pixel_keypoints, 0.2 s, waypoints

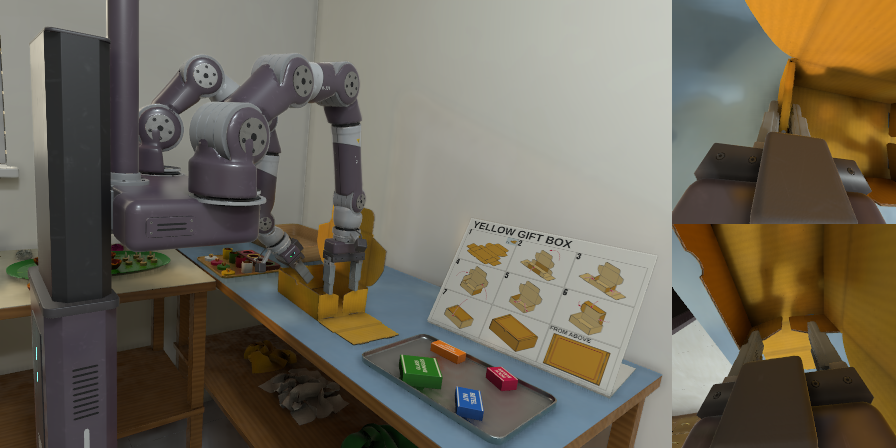R 13 159 1109, -9 98 19, 84 -3 54, 65. L -90 154 1292, 51 72 46, 54 15 -83, 18. Base. Camera 435, 9 -98 -18

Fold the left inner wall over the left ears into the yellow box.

R507528500488600497518593501 L447536500470581506466576500 B500500500
